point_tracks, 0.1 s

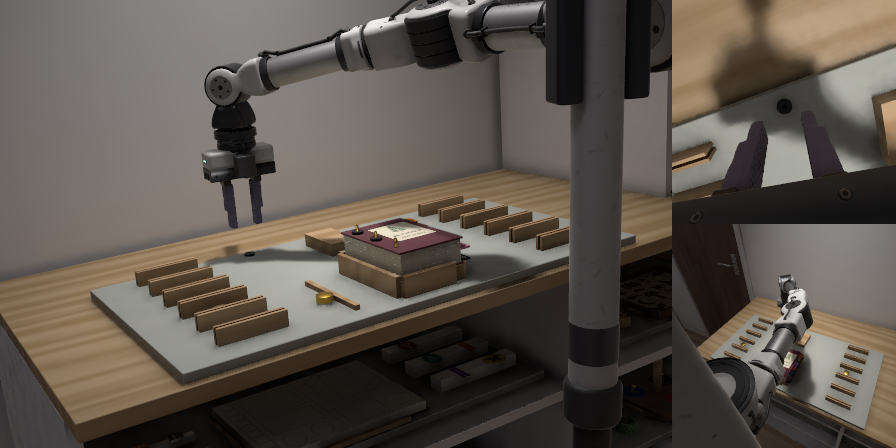R -153 -10 1408, 8 96 26, 91 -18 37, 32. Base. Camera 418, -8 -96 -26
0: (236.0, 146.9, 1.376)
1: (229.3, 220.0, 1.398)
2: (258.6, 214.5, 1.417)
base: (0.000, 0.000, 0.000)

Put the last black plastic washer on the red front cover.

0: (237.0, 157.9, 1.380)
1: (230.3, 230.5, 1.401)
2: (259.6, 225.0, 1.421)
